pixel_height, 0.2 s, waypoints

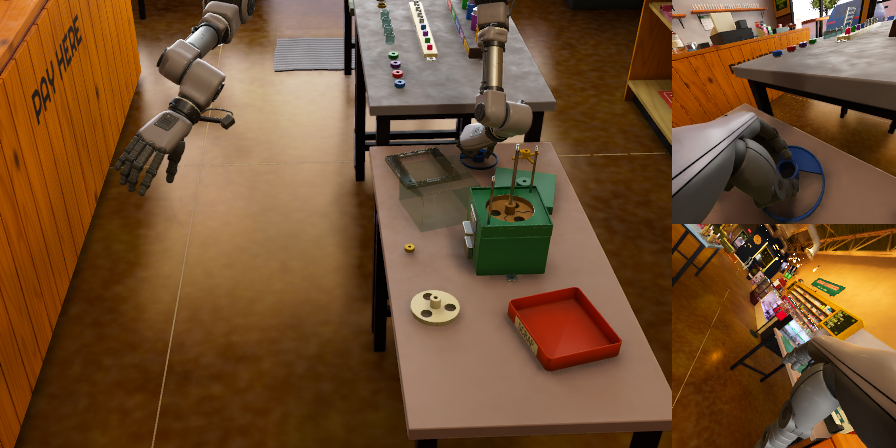R -361 896 1396, -35 90 -24, -35 -37 -86, 96, tips 15 -12 123, 26 105 124, 5 106 125, -16 106 122, -40 102 103. L 369 1154 1935, 19 91 36, 89 0 -46, 25, tips 15 -27 124, 22 -66 125, 5 -68 125, -12 -43 55, -28 -40 51. Base. Camera 1179, 0 58 81, 100 1 0

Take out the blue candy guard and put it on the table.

R153182283t500500500 L478151025499500500501t500500500i500499500m500499500r500500500l500500500 B500500500
